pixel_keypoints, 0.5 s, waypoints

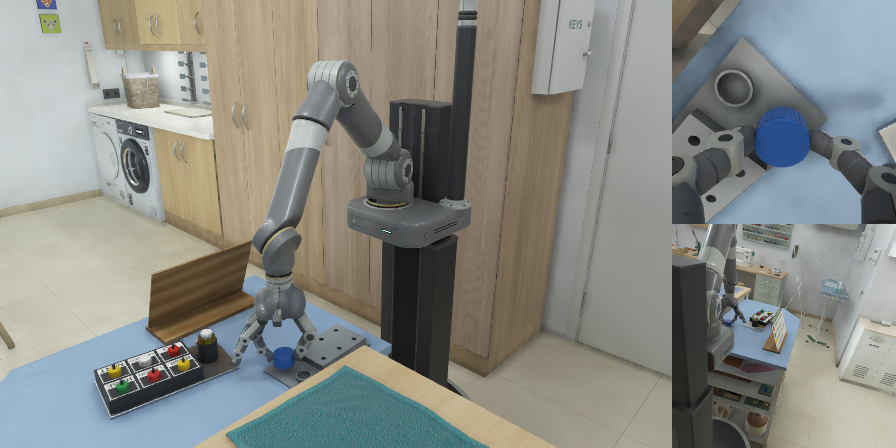R -122 296 1192, 1 94 35, -100 0 2, 42, tips 0 -35 176, 30 103 171, 0 30 178, -30 104 172. Base. Camera 737, -1 -94 -34

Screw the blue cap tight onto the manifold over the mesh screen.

R443603491456669498435676484t500512497i500491505m500481495r500491504 B500500500
